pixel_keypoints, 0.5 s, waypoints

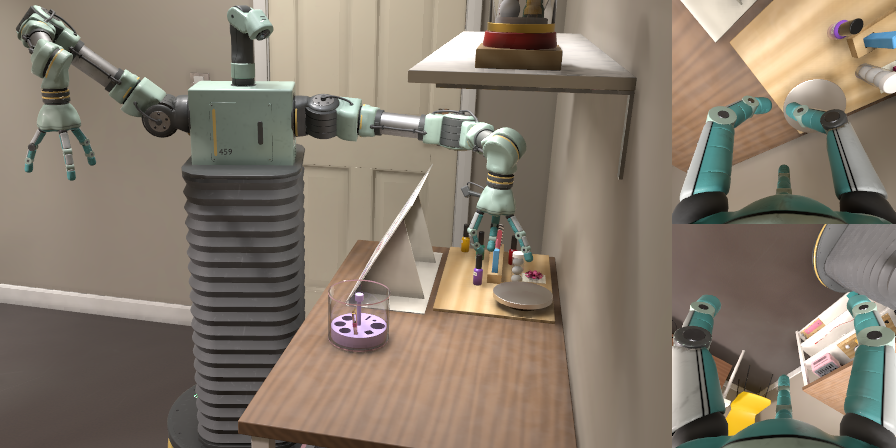R -632 -132 1671, -1 95 31, 100 0 0, 142, tips 0 -82 147, 71 41 147, -71 41 147. L 363 55 1684, -6 95 31, 30 -28 91, 76, tips 0 11 146, 21 -13 147, -89 -51 135. Base. Camera 730, 1 -95 -31

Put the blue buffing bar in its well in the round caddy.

R223337500195414500264414500 L667446579655506573671523581t500500500i500500500m500500500
